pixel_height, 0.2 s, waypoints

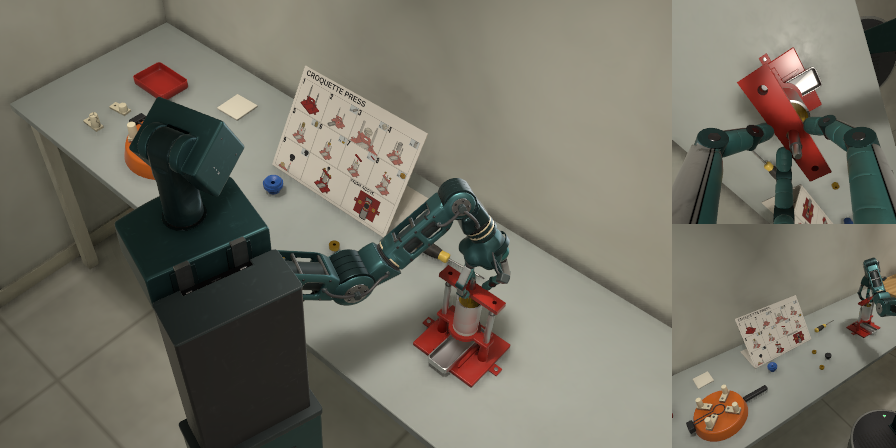R 279 1317 1048, -4 100 -2, -97 -3 25, 33, tips 0 -22 150, 29 17 152, -17 10 151. Base. Camera 1537, -1 73 68, 100 1 0

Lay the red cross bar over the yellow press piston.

R474285210502498496486t500504499i485491494m510495495 B500500500
